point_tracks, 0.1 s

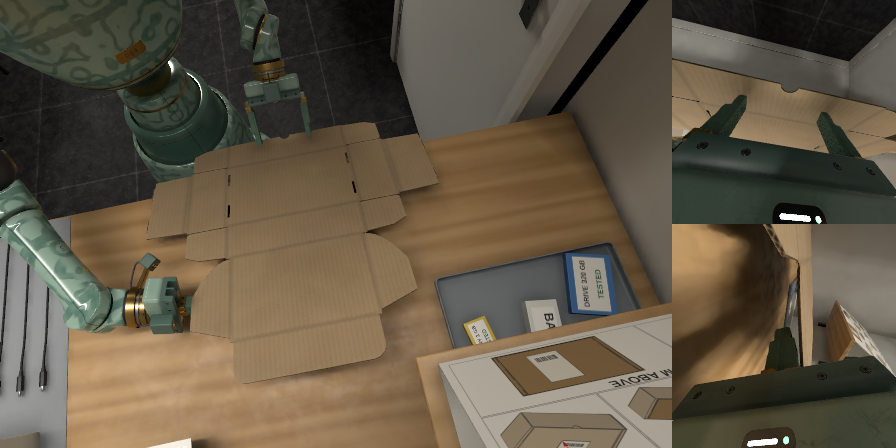R -197 141 720, 99 0 16, 12 -66 -74, 0. L -116 -196 906, 17 90 41, 98 -19 0, 99. Base. Camera 1578, -6 -33 -94
0: (150.2, 305.7, 0.700)
1: (223.3, 306.2, 0.727)
2: (222.4, 300.3, 0.712)
10: (269.6, 77.6, 0.857)
11: (308.9, 129.1, 0.906)
12: (256.0, 139.3, 0.906)
base: (0.000, 0.000, 0.000)

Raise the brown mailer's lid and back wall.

0: (150.2, 305.7, 0.700)
1: (223.3, 306.3, 0.727)
2: (222.4, 300.4, 0.712)
10: (270.3, 82.1, 0.833)
11: (310.7, 135.2, 0.879)
12: (256.0, 145.6, 0.878)
